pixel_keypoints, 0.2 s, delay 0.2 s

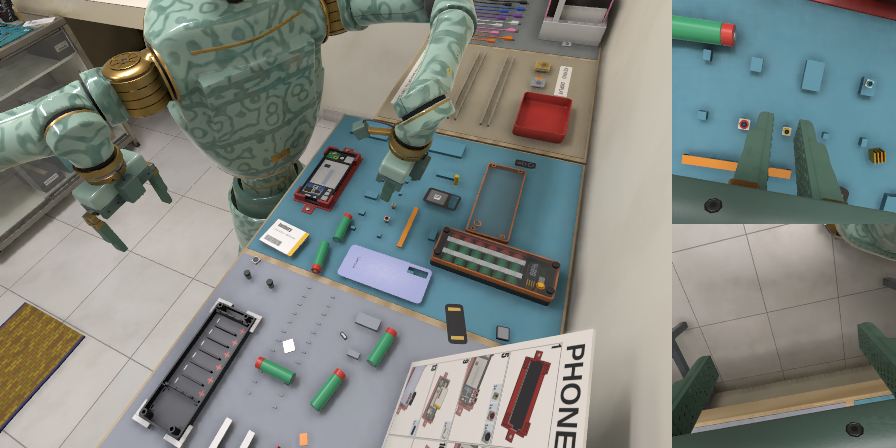R -353 -7 706, 9 62 78, 42 -73 54, 110. L 104 -66 758, -14 52 84, 46 -72 52, 18. Base. Camera 610, -9 -63 -77

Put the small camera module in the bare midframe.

R272421500282533500331456500 L577399512561449510554468511 B500500500
